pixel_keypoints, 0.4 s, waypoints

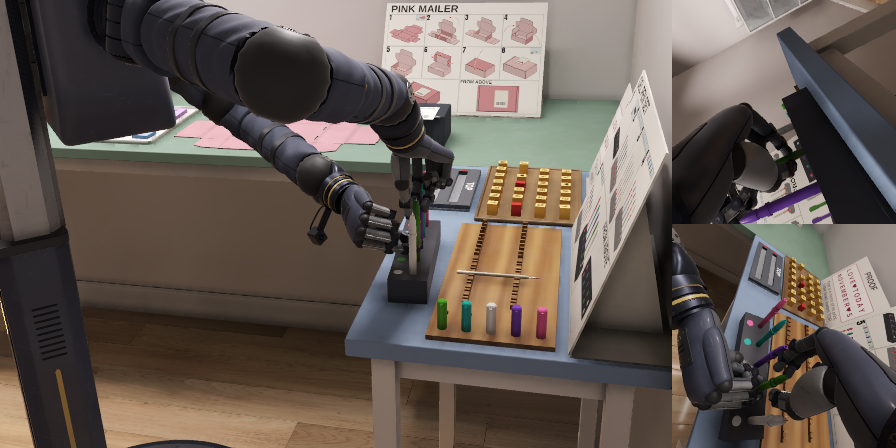R 120 -28 1275, 5 92 39, 54 -35 76, 20, tips 15 29 124, 24 64 125, 6 64 126, -10 40 66, -21 39 59. L 119 32 1303, 94 31 -16, 28 -39 88, 0, tips 15 -36 123, 16 -55 125, 6 -45 63, -10 -43 56, -22 -42 51. Base. Camera 615, -5 -92 -39

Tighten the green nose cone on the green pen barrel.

R577359500579480496578464504t500499500i500501500m500501500r500500500l500500500 L503494500t504480492i504519491m500500500r500500500l500500500 B500500500
